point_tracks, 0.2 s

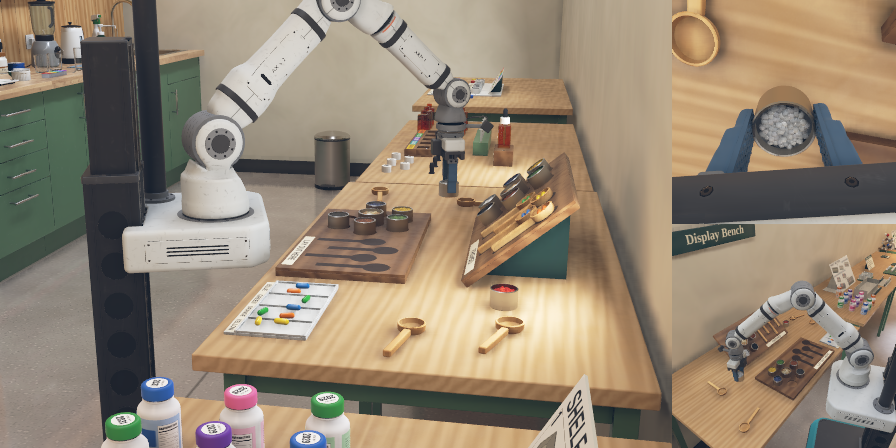R 274 -93 2145, 1 96 27, 8 27 -96, 47. Base. Camera 541, -1 -97 -26
0: (449.6, 135.3, 2.113)
1: (445.5, 181.4, 2.177)
2: (451.1, 187.5, 2.113)
base: (0.000, 0.000, 0.000)

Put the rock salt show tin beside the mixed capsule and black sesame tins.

0: (434.4, 126.0, 2.091)
1: (430.8, 173.2, 2.152)
2: (435.6, 178.6, 2.094)
